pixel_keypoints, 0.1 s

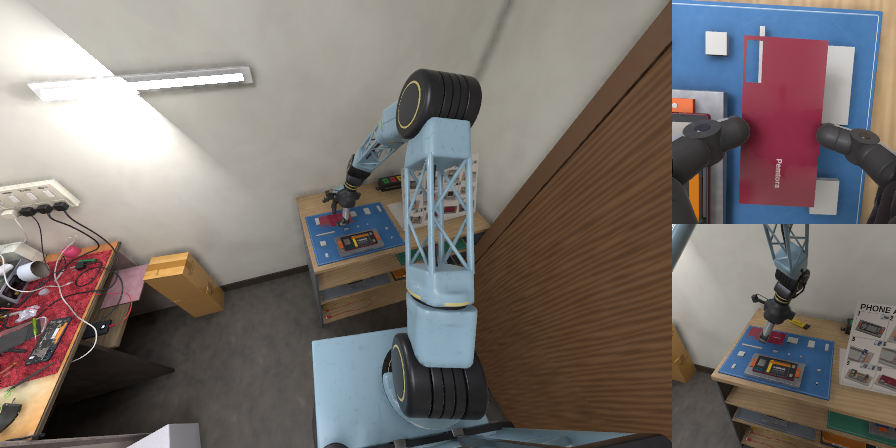R 1 -30 1053, -32 69 64, -28 -72 64, 56, tips 0 -41 164, 30 114 166, 0 38 164, -30 114 166. Camera 852, 0 -66 -75

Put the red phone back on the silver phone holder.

R517468478510504484505490475t500503499i500501500m500496499r500505496
